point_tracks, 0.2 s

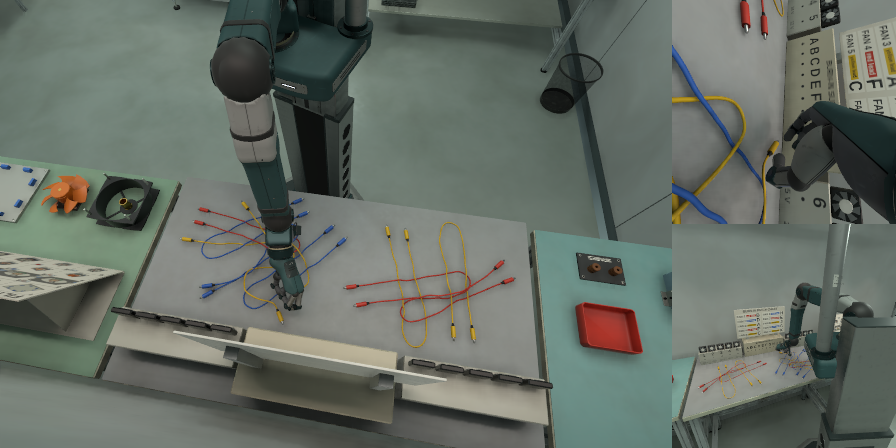R -144 203 915, -41 72 56, 62 67 -41, 14, tips 18 26 107, 17 67 107, 6 43 74. Base. Camera 943, -1 -44 -90
0: (296.0, 270.7, 0.847)
1: (276.8, 294.9, 0.922)
2: (283.9, 304.7, 0.908)
3: (0.018, 0.026, 0.107)
4: (0.017, 0.067, 0.107)
5: (0.006, 0.043, 0.074)
base: (0.000, 0.000, 0.000)

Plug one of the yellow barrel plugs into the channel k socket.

0: (289.3, 273.1, 0.835)
1: (276.5, 295.0, 0.922)
2: (281.3, 305.6, 0.905)
3: (0.017, 0.026, 0.106)
